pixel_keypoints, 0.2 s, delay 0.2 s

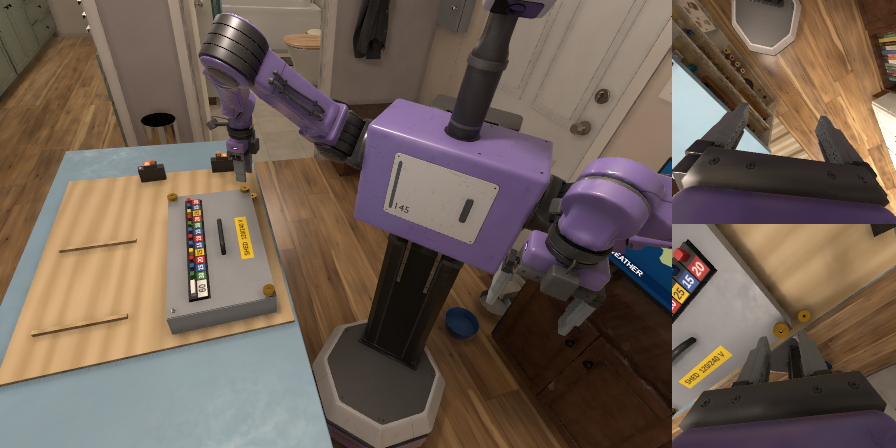R -268 -149 1053, -9 75 66, 17 -64 75, 40. L 291 127 546, -9 75 66, 88 37 -29, 94. Base. Camera 1562, 9 -75 -66

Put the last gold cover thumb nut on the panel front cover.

R409354513416417518407403506 L731541500 B500500500
